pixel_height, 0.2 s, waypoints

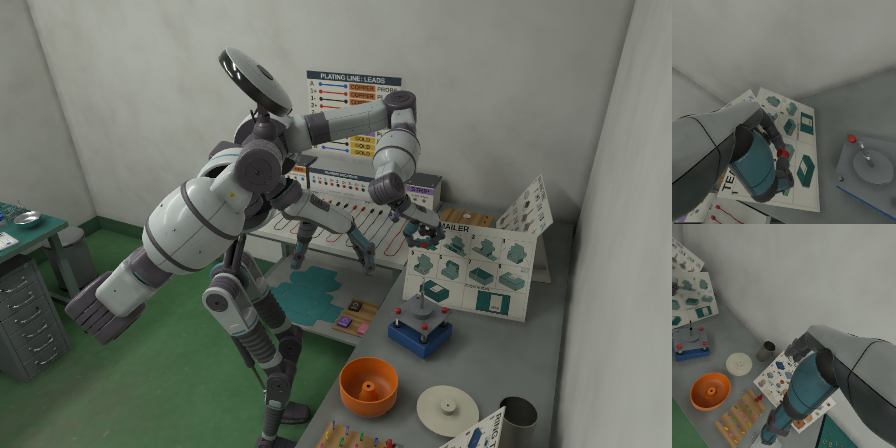R -28 553 788, 1 100 0, 99 -1 -11, 119, tips 21 -14 152, 30 130 154, 6 130 155. L 254 844 1287, 3 99 11, -99 5 -12, 3, tips 24 -41 133, 27 -74 135, 9 -56 78. Base. Camera 1127, -2 51 86, 100 3 0

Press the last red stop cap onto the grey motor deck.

R330262574500500500500t500500500i500500500m500500500 L420262237499508499497t502491497i501509496m500500500
